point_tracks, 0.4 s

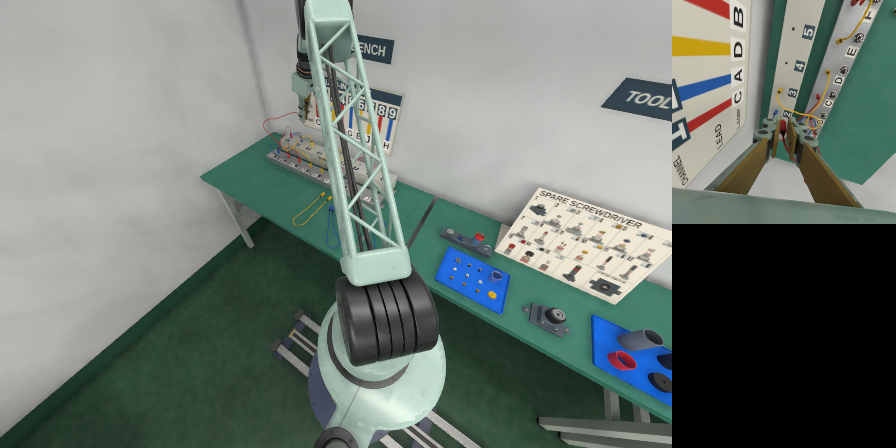R -173 -577 1204, -18 38 91, -49 76 -42, 13. Base. Camera 1648, 0 -63 -78
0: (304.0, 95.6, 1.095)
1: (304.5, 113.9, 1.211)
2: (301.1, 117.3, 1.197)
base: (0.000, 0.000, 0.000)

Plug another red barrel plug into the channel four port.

0: (321.7, 110.4, 1.138)
1: (316.9, 126.3, 1.249)
2: (314.3, 127.8, 1.240)
